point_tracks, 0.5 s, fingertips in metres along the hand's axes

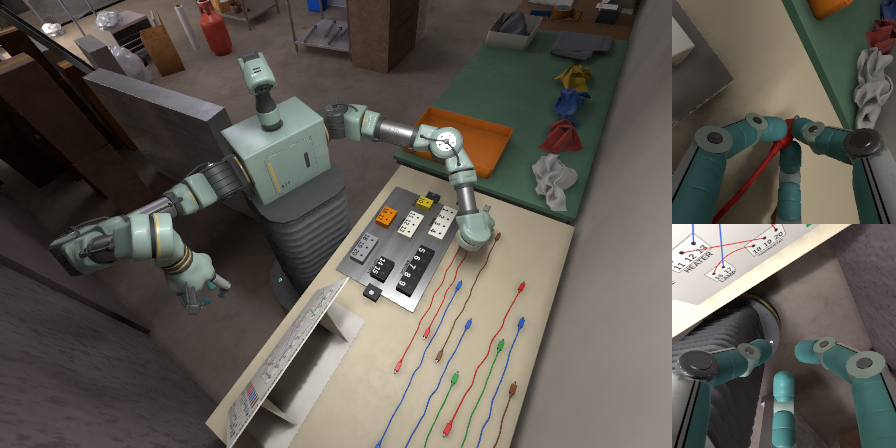R -287 160 700, 10 58 80, -99 0 13, 23, tips 0 -20 147, 17 9 146, -17 9 146. L 527 -22 1081, 52 -23 82, 24 -88 -40, 9, tips 0 15 147, 11 0 143, -11 0 143. Base. Camera 947, -10 -59 -80
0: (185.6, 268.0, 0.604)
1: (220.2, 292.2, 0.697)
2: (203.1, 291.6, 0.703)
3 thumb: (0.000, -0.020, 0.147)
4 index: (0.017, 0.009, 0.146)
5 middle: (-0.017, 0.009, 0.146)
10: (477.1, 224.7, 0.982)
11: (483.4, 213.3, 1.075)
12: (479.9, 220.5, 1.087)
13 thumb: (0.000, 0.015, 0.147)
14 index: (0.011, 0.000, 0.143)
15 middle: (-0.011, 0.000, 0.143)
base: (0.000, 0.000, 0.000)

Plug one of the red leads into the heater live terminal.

0: (185.7, 267.5, 0.604)
1: (220.4, 291.8, 0.697)
2: (203.1, 291.2, 0.703)
4 index: (0.017, 0.010, 0.147)
5 middle: (-0.017, 0.010, 0.147)
10: (475.0, 204.2, 0.935)
11: (475.8, 206.8, 1.043)
12: (473.2, 212.1, 1.045)
14 index: (-0.006, 0.002, 0.134)
15 middle: (0.005, 0.002, 0.134)
